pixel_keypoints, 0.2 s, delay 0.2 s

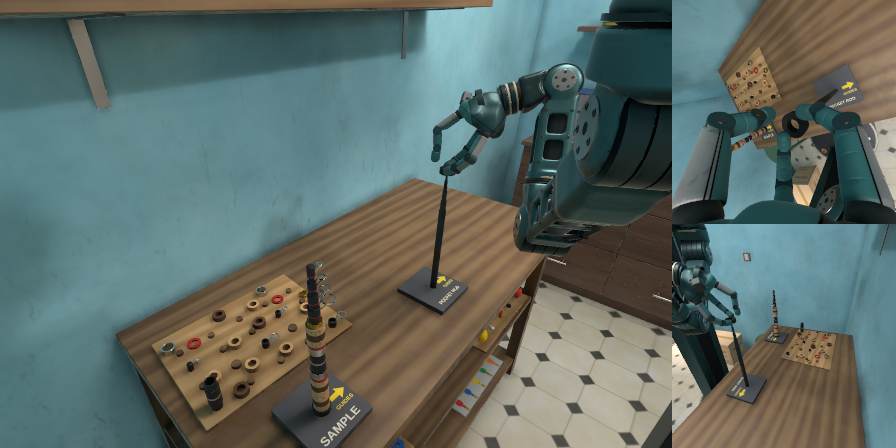R 231 -131 779, -53 71 46, 80 60 -1, 31, tips 0 -20 151, 22 12 152, -22 13 152. Base. Camera 625, -3 -87 -49

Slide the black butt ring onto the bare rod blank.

R642379542597438540610453540t500499500i494496498m507496498 B500500500
